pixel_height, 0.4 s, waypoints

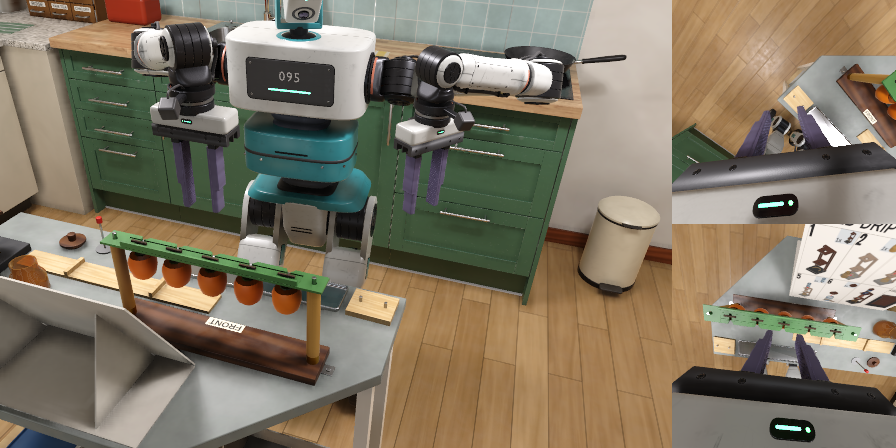R -208 479 826, 0 100 0, -95 0 30, 43. L 181 529 930, 0 100 -1, -81 -1 -59, 50. Base. Camera 806, 2 53 85, 100 -3 0

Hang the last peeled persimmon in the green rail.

R203198330500500500500 L420201277 B500500500
